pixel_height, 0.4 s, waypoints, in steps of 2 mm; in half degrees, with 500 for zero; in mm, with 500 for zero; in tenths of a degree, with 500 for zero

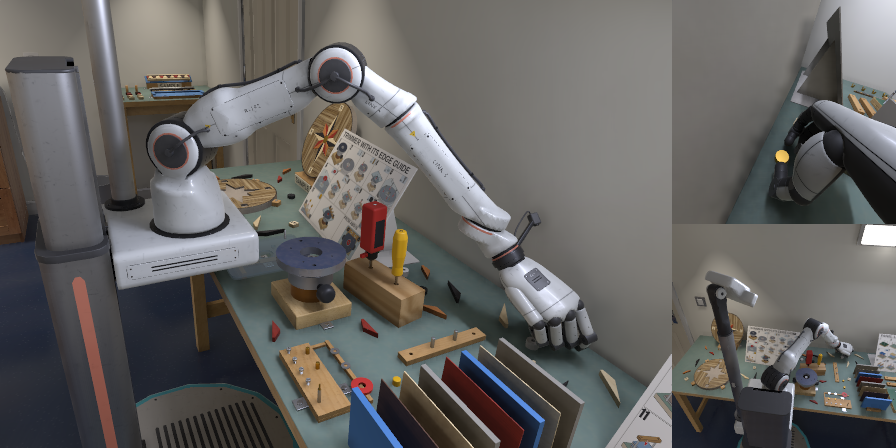R 486 604 806, 37 92 9, 42 -9 -90, 20, tips 24 38 155, 24 96 156, 9 62 105, -14 57 94, -30 55 85. Base. Camera 1434, 2 41 91, 100 -4 0

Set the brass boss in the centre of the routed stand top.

R558343409500500500500t500499500i500499500m500500500r500500500l500500500 B500500500
